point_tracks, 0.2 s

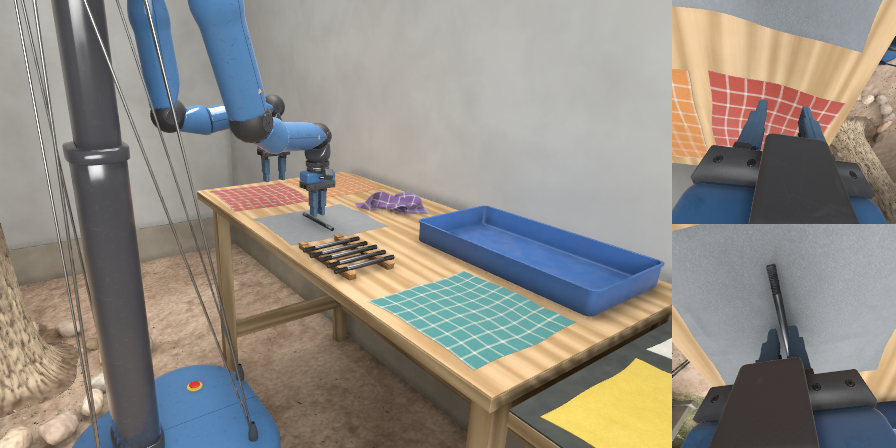R -55 -38 1466, -2 95 32, 84 -16 52, 15. L -201 -153 1602, -2 95 32, -84 16 -52, 45. Base. Camera 478, 1 -95 -32
0: (316.6, 170.7, 1.427)
1: (311.3, 211.0, 1.457)
2: (321.5, 209.3, 1.475)
10: (272.4, 139.0, 1.563)
11: (264.1, 177.0, 1.585)
12: (282.1, 174.8, 1.619)
base: (0.000, 0.000, 0.000)

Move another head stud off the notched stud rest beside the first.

0: (316.8, 169.2, 1.425)
1: (311.5, 209.6, 1.455)
2: (321.7, 207.9, 1.473)
10: (272.5, 139.0, 1.563)
11: (264.1, 177.0, 1.585)
12: (282.1, 174.8, 1.619)
